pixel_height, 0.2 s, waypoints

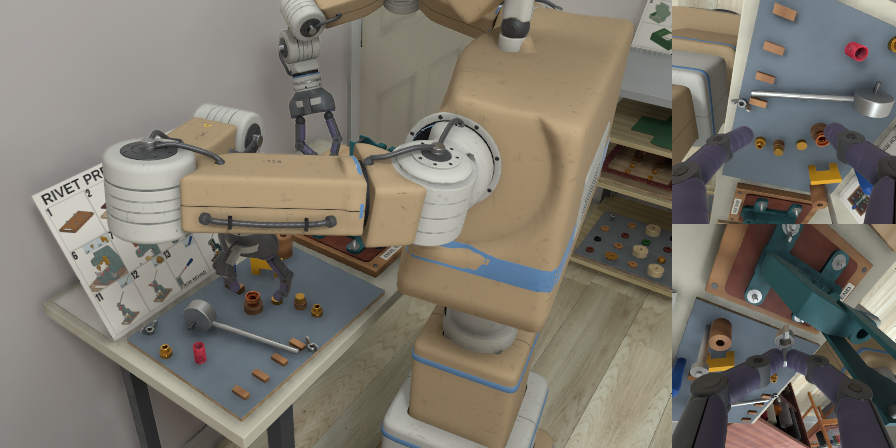R -28 659 1207, 19 92 -33, 96 -24 -12, 0, tips 0 -7 145, 0 7 146. L -126 687 830, 5 98 17, -96 0 29, 58, tips 0 41 146, 0 -33 147. Base. Camera 853, 0 56 83, 100 0 0

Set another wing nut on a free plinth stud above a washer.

R339149202503500503501t500514492i500478487 L257289165500500500489t500493500i500505499
